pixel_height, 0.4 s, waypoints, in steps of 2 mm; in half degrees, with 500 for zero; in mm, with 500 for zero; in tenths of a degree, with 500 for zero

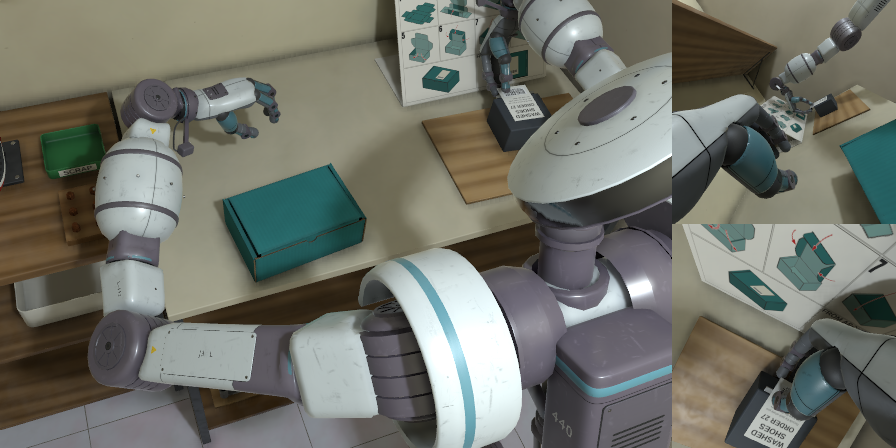R 475 1103 1264, 19 62 -76, -14 79 60, 21, tips 22 38 153, 30 79 154, 6 79 154. L -89 1008 1008, 44 85 29, -71 53 -47, 30, tips 21 -33 154, 30 -83 155, 5 -83 155. Base. Camera 1995, 5 80 60, 100 -7 0

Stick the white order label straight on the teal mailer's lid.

R511086445500499500489t500505500i500493500m500492500 L260122493500500500499t500500500i500500500m500500500 B500500500
